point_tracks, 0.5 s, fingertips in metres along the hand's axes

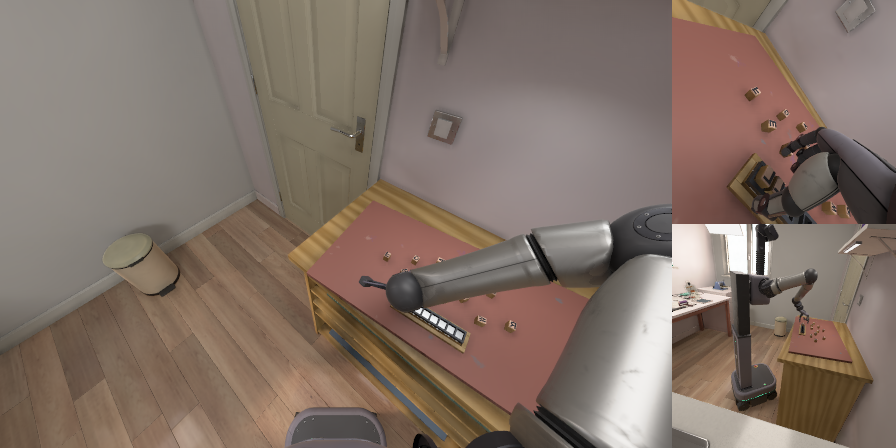R 181 180 603, 4 69 72, 61 -59 53, 39, tips 12 4 105, 13 74 105, 6 36 62, -8 34 55. Base. Head 0 48. Camera 1489, 0 -67 -74
0: (415.2, 267.2, 0.517)
1: (400.2, 302.0, 0.588)
2: (410.6, 284.9, 0.619)
3 thumb: (0.012, 0.004, 0.105)
4 index: (0.013, 0.074, 0.105)
5 middle: (0.006, 0.036, 0.062)
6 ring: (-0.008, 0.034, 0.055)
base: (0.000, 0.000, 0.000)
head: (0.000, 0.837)

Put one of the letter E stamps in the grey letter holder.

0: (418.8, 243.7, 0.549)
1: (398.1, 274.6, 0.629)
2: (416.8, 267.6, 0.644)
